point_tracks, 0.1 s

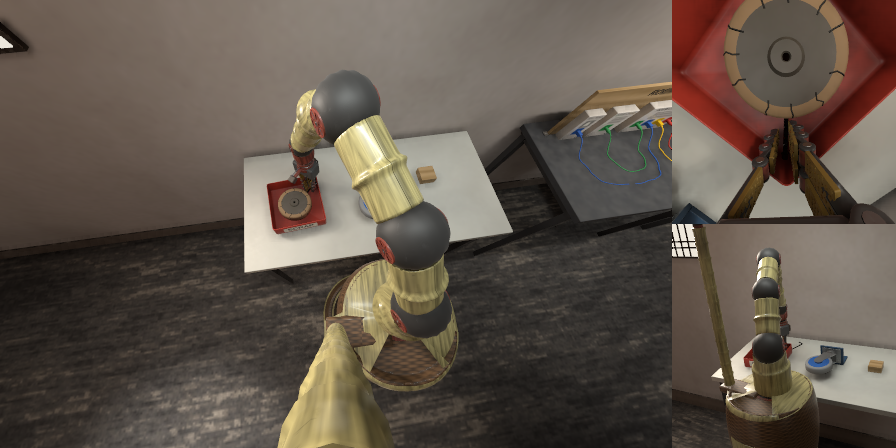R -115 -165 1004, 0 36 93, -84 -50 19, 15. Camera 1725, 0 -36 -93
0: (306.2, 170.6, 0.893)
1: (312.6, 188.0, 1.001)
2: (306.2, 184.3, 1.008)

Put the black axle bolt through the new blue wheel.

0: (307.3, 170.6, 0.895)
1: (313.8, 187.8, 1.003)
2: (307.0, 184.6, 1.009)
